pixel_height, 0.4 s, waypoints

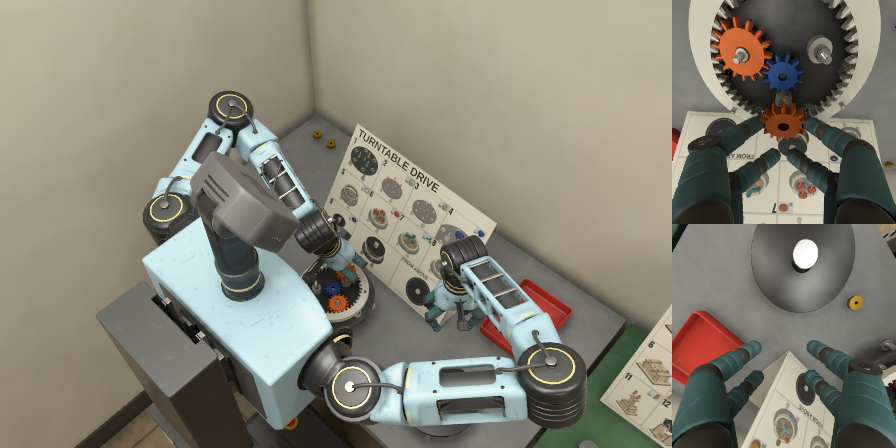R 194 1160 649, 0 100 0, -100 0 -1, 46, tips 19 -31 131, 19 31 131, -19 31 131, -19 -31 131. L -18 1187 809, 29 92 27, -70 1 71, 40, tips 19 28 131, 19 -29 131, -19 -11 127, -19 11 127. Base. Camera 1310, -3 79 61, 100 4 0

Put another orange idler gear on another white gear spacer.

R450317150501500500499t500500500i500500500m500500500r500500500 L347266108500500500486t500488498i500520494m500500500r500499499 B500500500
